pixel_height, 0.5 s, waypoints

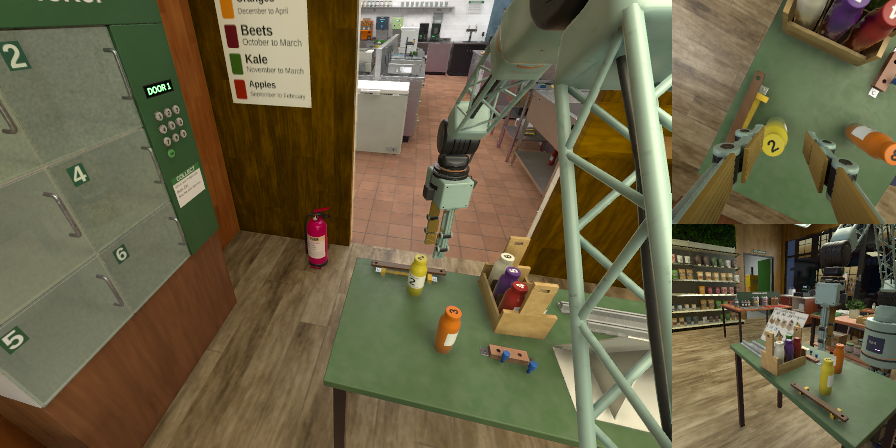R 308 587 727, 2 100 -1, 12 -1 -99, 58. Base. Camera 814, 0 57 82, 100 0 0

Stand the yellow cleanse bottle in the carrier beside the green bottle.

R423242219501504501500 B500500500
